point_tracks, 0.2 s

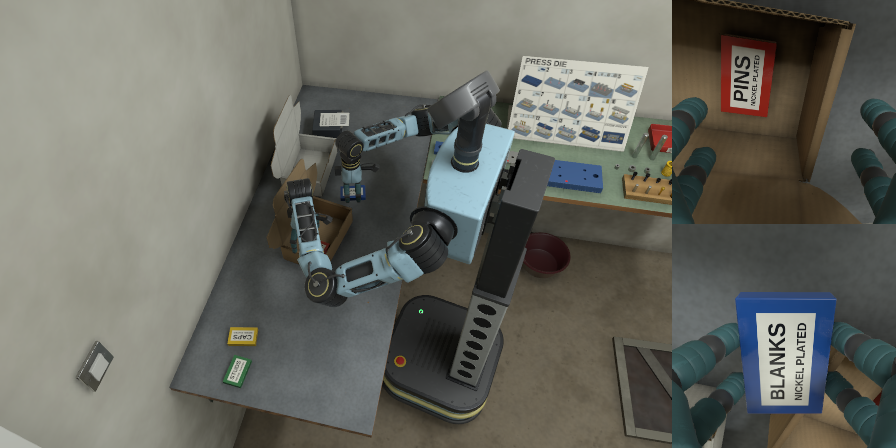R 57 -110 1786, 7 61 79, 1 79 -61, 49, tips 19 -31 131, 19 34 131, -19 33 131, -19 -32 131. L -95 41 1669, 3 61 79, -29 76 -58, 95, tips 19 55 131, 19 -55 131, -19 -55 131, -19 55 131. Base. Camera 1462, -6 -61 -79
0: (350.0, 166.3, 1.691)
1: (351.4, 183.1, 1.807)
2: (352.1, 198.4, 1.765)
3: (0.019, -0.031, 0.131)
4: (0.019, 0.034, 0.131)
5: (-0.019, 0.033, 0.131)
6: (-0.019, -0.032, 0.131)
10: (301.8, 212.3, 1.574)
11: (299.1, 250.3, 1.636)
12: (310.8, 222.3, 1.702)
13: (0.019, 0.055, 0.131)
14: (0.019, -0.055, 0.131)
15: (-0.019, -0.055, 0.131)
16: (-0.019, 0.055, 0.131)
base: (0.000, 0.000, 0.000)

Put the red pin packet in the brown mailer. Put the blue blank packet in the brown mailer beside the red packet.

0: (335.9, 174.9, 1.667)
1: (339.5, 193.1, 1.778)
2: (336.5, 205.3, 1.746)
3: (0.019, -0.019, 0.128)
4: (0.019, 0.013, 0.127)
5: (-0.019, 0.014, 0.127)
6: (-0.019, -0.014, 0.127)
10: (294.0, 221.5, 1.534)
11: (293.7, 261.3, 1.590)
12: (299.1, 232.0, 1.663)
13: (0.019, 0.056, 0.131)
14: (0.019, -0.056, 0.131)
15: (-0.019, -0.056, 0.131)
16: (-0.019, 0.056, 0.131)
